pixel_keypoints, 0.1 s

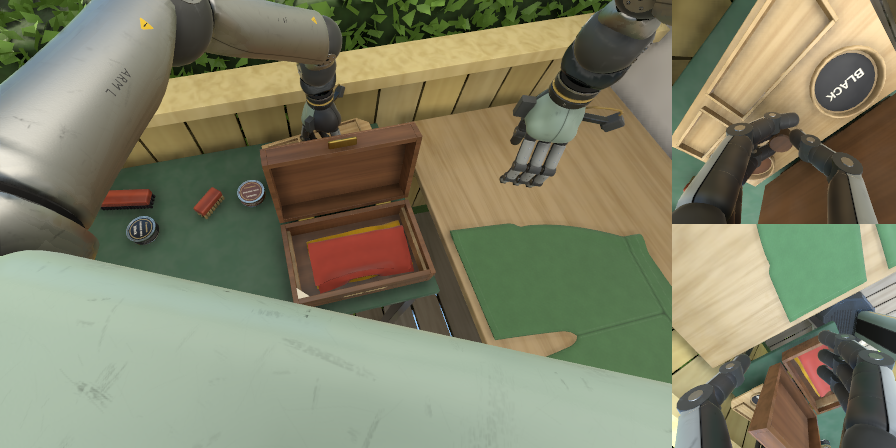R 342 -124 611, 0 45 89, -20 88 -44, 78, tips 0 -49 145, 23 47 147, 0 47 147, -23 47 147. L -28 -195 841, 4 50 87, 82 47 -31, 17, tips 0 15 143, 23 6 140, 0 -20 147, -23 -15 147. Base. Head 12 64. Camera 796, 0 -44 -90

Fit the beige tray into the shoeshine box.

R719327500t500500500i500500500m500500500r500500500 L479332497486389500480385494t500478488i500500500m500519492r500519492 B500500500 E501500
